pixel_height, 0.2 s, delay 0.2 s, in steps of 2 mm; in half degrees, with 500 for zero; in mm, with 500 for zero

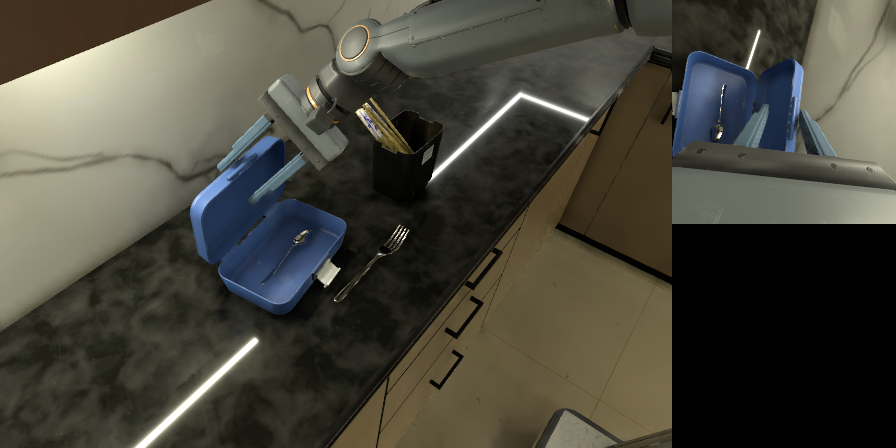R -141 508 586, -70 71 -5, -66 -63 40, 57. Camera 1531, 0 72 69, 100 -1 0

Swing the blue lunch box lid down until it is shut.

R282202505504500508499
